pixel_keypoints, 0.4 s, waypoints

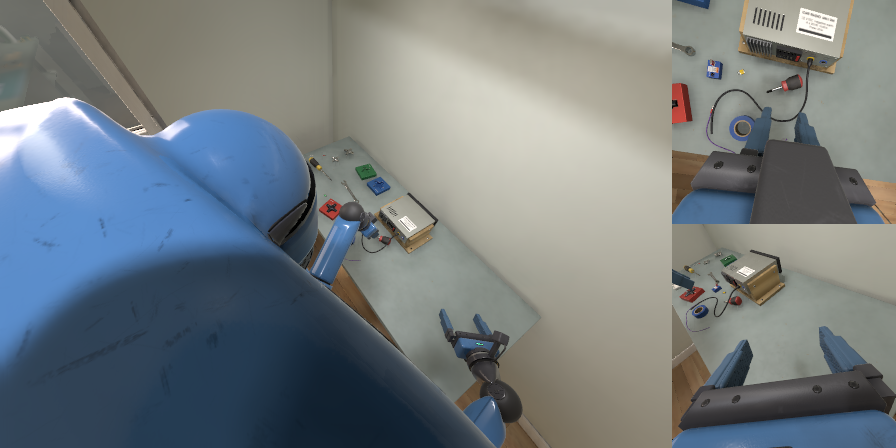R 381 287 688, 10 -44 89, 99 13 -5, 94. L 139 27 879, 40 26 88, 55 69 -46, 36. Camera 900, 0 -55 -84

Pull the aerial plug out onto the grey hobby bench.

R640693500 L547502534559515532552505523
